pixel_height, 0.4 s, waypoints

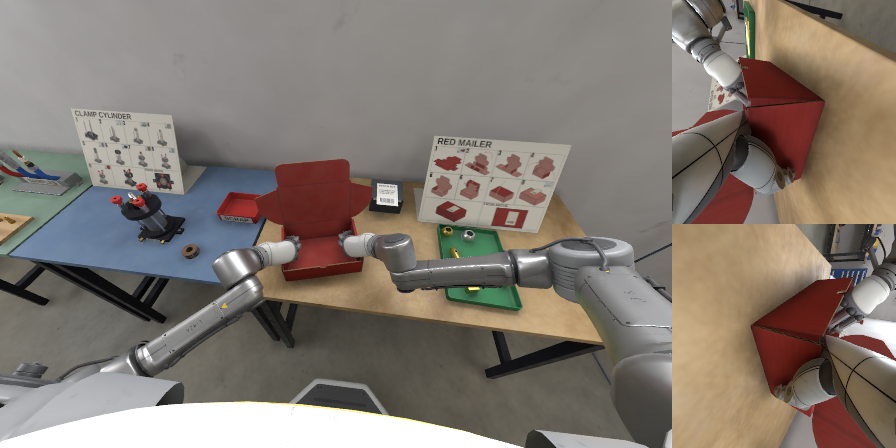R 70 636 469, 10 56 82, -97 26 -6, 7, tips 18 49 133, 24 72 135, 6 71 134, -11 69 131. L -167 638 440, -17 63 76, -98 -7 -16, 7, tips 17 -40 133, 25 -63 135, 7 -63 134, -12 -63 131. Base. Head 6 50. Camera 672, 0 76 64, 100 0 0

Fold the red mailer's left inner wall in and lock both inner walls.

R356240024507499500494t500506498i500497499m500500500r500499500 L284248022513502502493t500494498i500502499m500502499r500500500 B500500500
